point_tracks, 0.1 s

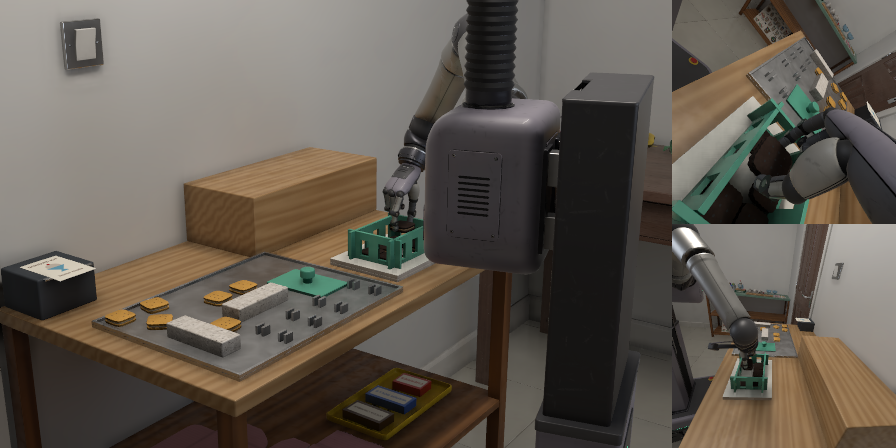R 133 -3 1815, 0 96 30, -62 23 -75, 24, tips 13 15 105, 13 64 105, 5 37 53, -8 36 47. Base. Camera 1421, -1 -95 -30
0: (402.8, 163.0, 1.780)
1: (407.9, 219.2, 1.831)
2: (395.4, 224.3, 1.799)
3: (0.013, 0.015, 0.105)
4: (0.013, 0.064, 0.105)
5: (0.005, 0.037, 0.053)
6: (-0.008, 0.036, 0.047)
base: (0.000, 0.000, 0.000)

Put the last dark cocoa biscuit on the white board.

0: (403.6, 178.8, 1.788)
1: (406.1, 235.2, 1.835)
2: (398.1, 238.7, 1.813)
3: (0.013, 0.026, 0.103)
4: (0.014, 0.052, 0.103)
